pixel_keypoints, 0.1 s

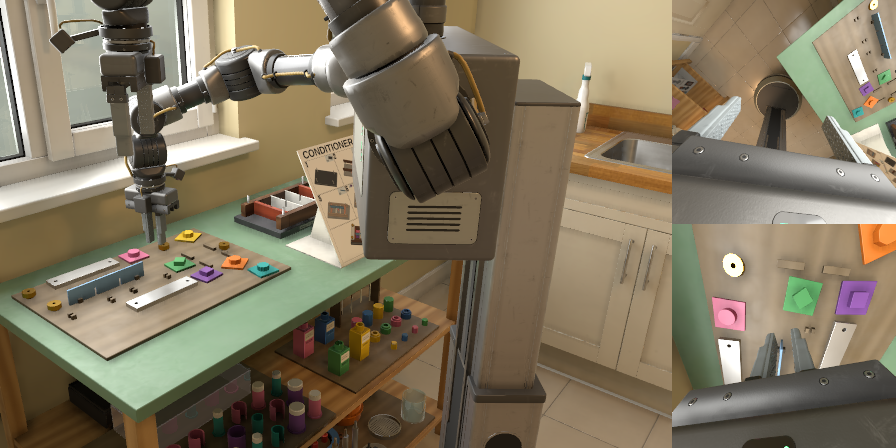R -415 32 1474, -1 92 39, 94 14 -30, 20. L -286 -127 917, -2 92 38, -2 -38 92, 110. Base. Camera 693, 2 -92 -38

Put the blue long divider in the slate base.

R292458469292530472305536468 L293239500 B500500500
